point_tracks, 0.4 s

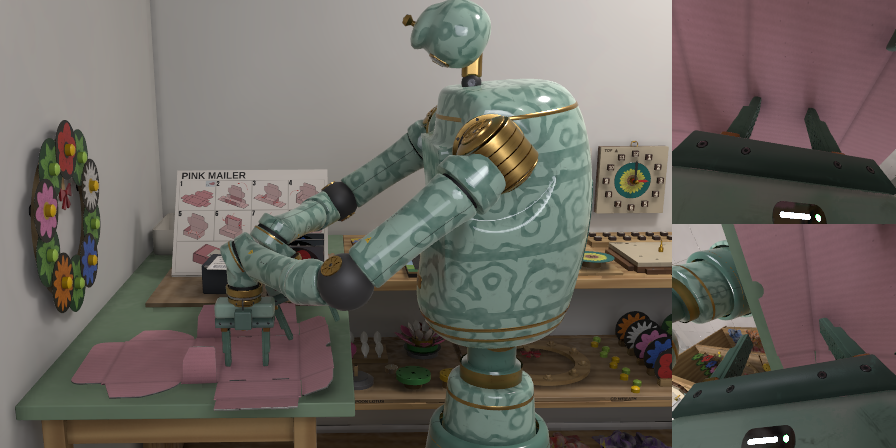R -50 208 1558, 38 90 22, -92 38 3, 93. L -174 264 1464, 1 97 24, 100 -1 1, 62. Base. Camera 600, -1 -97 -22
0: (288.7, 272.0, 1.532)
1: (336.4, 312.8, 1.557)
2: (286.0, 333.3, 1.560)
10: (243.9, 299.8, 1.436)
11: (267.0, 357.7, 1.464)
12: (225.1, 358.2, 1.464)
base: (0.000, 0.000, 0.000)

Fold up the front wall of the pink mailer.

0: (306.8, 281.3, 1.538)
1: (339.6, 333.2, 1.567)
2: (285.5, 339.2, 1.562)
10: (243.7, 303.5, 1.438)
11: (266.9, 361.3, 1.466)
12: (225.1, 361.7, 1.466)
base: (0.000, 0.000, -0.001)
